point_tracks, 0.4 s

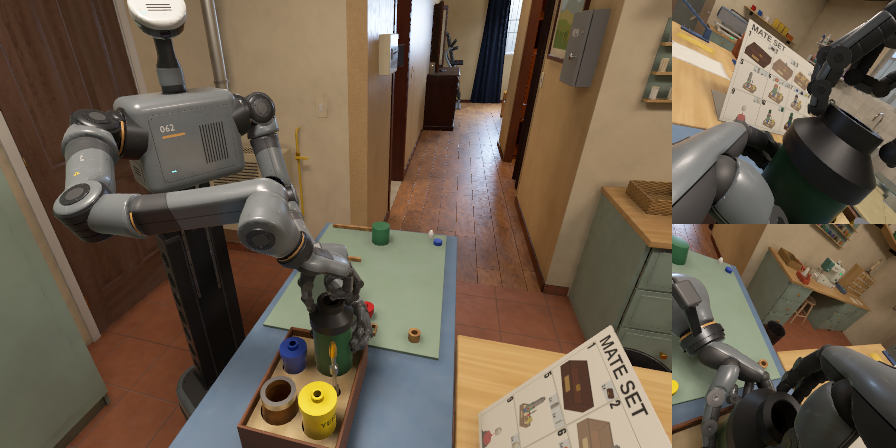R -13 145 694, 3 89 45, 93 -19 31, 55, tips 17 11 124, 27 83 125, 6 82 125, -13 40 67. L -1 230 747, -42 71 -57, -89 -18 42, 72, tips 17 -2 124, 28 -91 125, 6 -90 124, -13 -42 57. Base. Camera 663, -4 -89 -46
0: (325.3, 244.5, 0.639)
1: (309.6, 304.2, 0.682)
2: (346.2, 294.0, 0.705)
3: (0.017, 0.011, 0.124)
4: (0.027, 0.083, 0.125)
5: (0.006, 0.082, 0.125)
6: (-0.013, 0.040, 0.067)
10: (356.7, 287.8, 0.815)
11: (314.9, 328.2, 0.766)
12: (354.7, 342.2, 0.727)
13: (0.017, -0.002, 0.124)
14: (0.028, -0.091, 0.125)
15: (0.006, -0.090, 0.124)
16: (-0.013, -0.042, 0.057)
base: (0.000, 0.000, 0.000)

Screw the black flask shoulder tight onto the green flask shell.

0: (326.4, 244.3, 0.638)
1: (318.2, 307.4, 0.672)
2: (340.7, 290.2, 0.715)
3: (0.017, 0.018, 0.124)
4: (0.027, 0.074, 0.125)
5: (0.006, 0.081, 0.125)
10: (357.0, 288.4, 0.816)
11: (318.2, 329.9, 0.764)
12: (351.6, 341.7, 0.732)
13: (0.017, -0.018, 0.124)
14: (0.027, -0.083, 0.125)
15: (0.006, -0.083, 0.124)
